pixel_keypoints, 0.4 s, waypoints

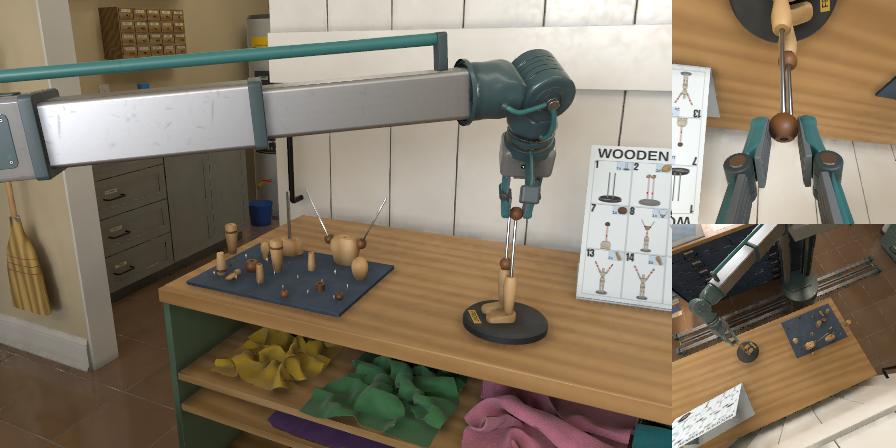R 284 -27 930, 10 66 74, -99 -4 17, 20. Base. Camera 474, -2 -95 -30

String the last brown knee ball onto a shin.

R688413509684496510670495506 B500500500
